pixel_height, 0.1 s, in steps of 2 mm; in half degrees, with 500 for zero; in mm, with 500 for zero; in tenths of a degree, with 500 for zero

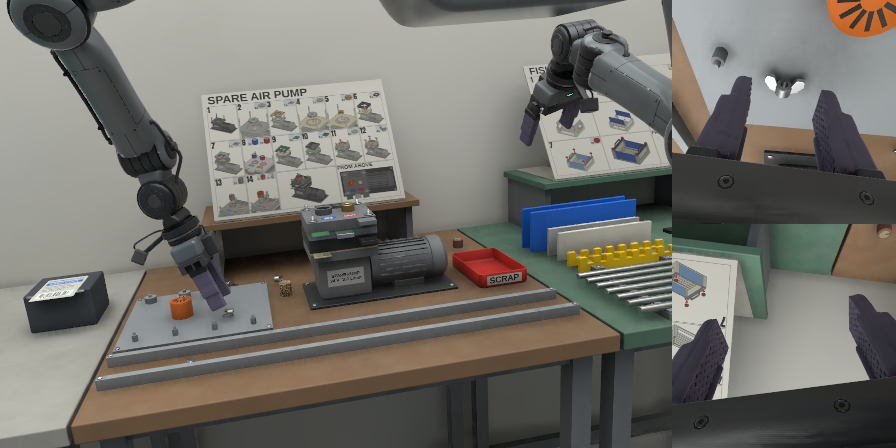R 429 133 1179, -2 79 61, -91 23 -34, 94. L -247 362 966, 34 94 2, -6 0 100, 49. Base. Camera 1268, -2 24 97, 100 9 0

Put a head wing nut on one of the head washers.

R546128568 L222305443500500499500 B500500500
